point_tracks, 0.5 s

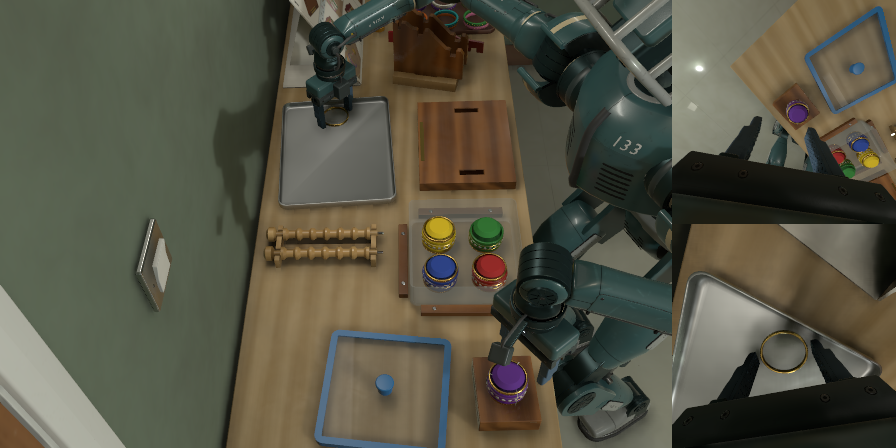R -3 -256 1740, 8 63 78, 75 -55 37, 72. L 268 189 1057, 9 62 78, -59 -60 55, 60. Base. Camera 1209, -8 -62 -78
0: (329.4, 72.3, 1.647)
1: (319.0, 122.8, 1.723)
2: (348.5, 102.9, 1.757)
10: (535.0, 312.0, 0.964)
11: (504.9, 337.6, 1.079)
12: (546.3, 377.3, 1.035)
base: (0.000, 0.000, 0.000)

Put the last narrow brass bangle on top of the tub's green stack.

0: (329.4, 72.2, 1.647)
1: (321.3, 121.2, 1.725)
2: (346.4, 104.4, 1.754)
